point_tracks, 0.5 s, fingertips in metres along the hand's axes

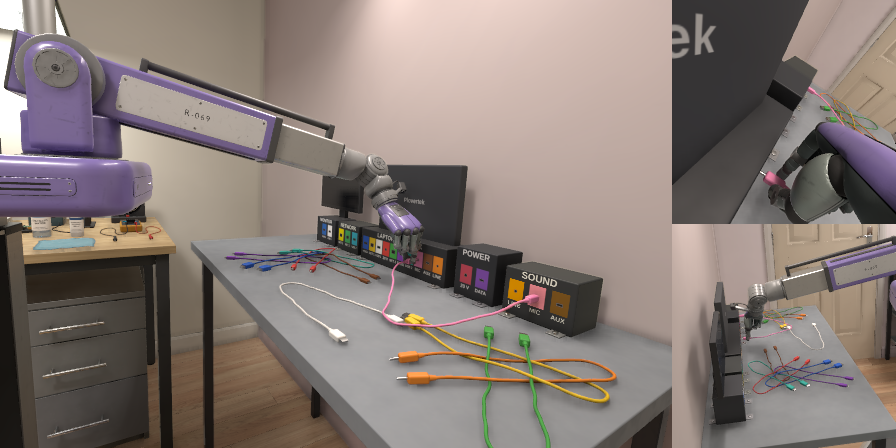R 174 81 848, 8 96 26, 54 18 -82, 0, tips 16 38 122, 16 60 122, 7 32 70, -8 28 64, -17 31 56. Base. Camera 248, 5 -99 -14
0: (406.9, 207.8, 0.817)
1: (405.0, 255.7, 0.857)
2: (411.0, 257.9, 0.840)
3 thumb: (0.016, 0.038, 0.122)
4 index: (0.016, 0.060, 0.122)
5 middle: (0.007, 0.032, 0.070)
6 ring: (-0.008, 0.028, 0.064)
7 little: (-0.017, 0.031, 0.056)
base: (0.000, 0.000, 0.000)

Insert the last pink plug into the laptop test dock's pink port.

0: (408.8, 208.2, 0.824)
1: (407.4, 255.6, 0.864)
2: (413.2, 257.8, 0.847)
3 thumb: (0.019, 0.056, 0.114)
4 index: (0.019, 0.043, 0.117)
6 ring: (-0.008, 0.028, 0.063)
7 little: (-0.017, 0.031, 0.057)
